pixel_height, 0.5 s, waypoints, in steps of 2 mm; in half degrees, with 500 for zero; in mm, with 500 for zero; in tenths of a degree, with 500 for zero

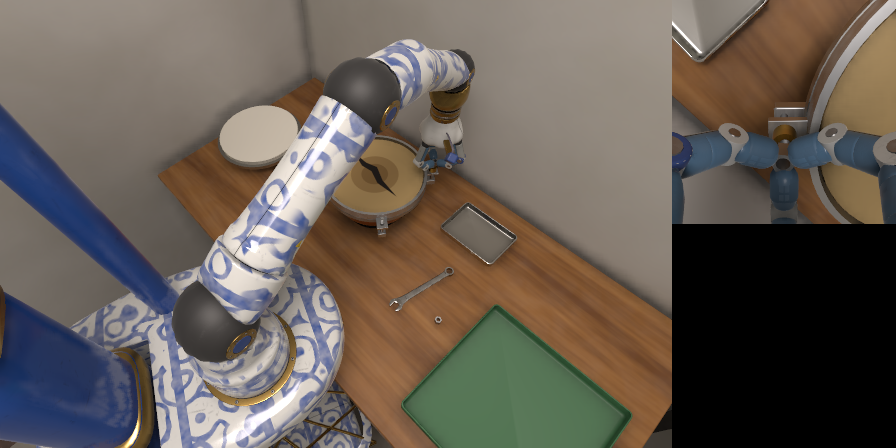R 176 742 649, -1 100 0, -90 -1 44, 9, tips 0 -13 132, 11 6 132, -11 6 132. Base. Camera 1642, -6 83 55, 100 7 0

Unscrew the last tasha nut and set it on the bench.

R434154464500500500491t500503498i495498497m504498498
